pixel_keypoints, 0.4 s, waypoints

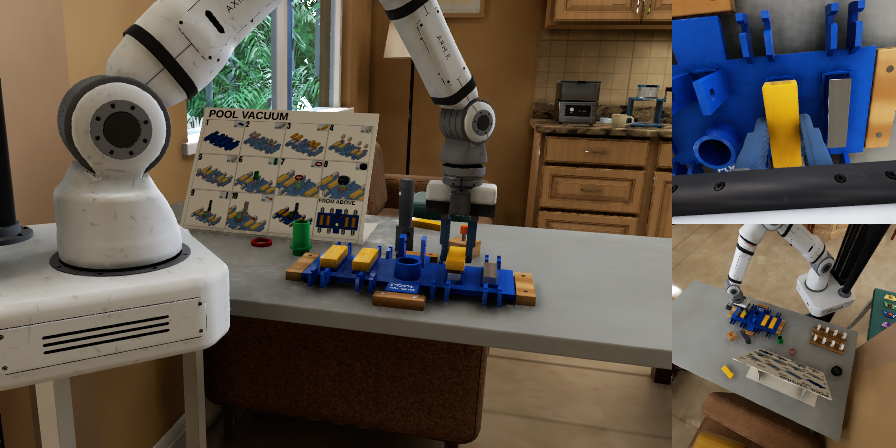R 205 51 1013, -3 97 24, 97 8 -24, 29. Base. Camera 1169, 2 -97 -24

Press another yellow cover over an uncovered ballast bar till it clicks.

R624446502607548501629551503 B500500500
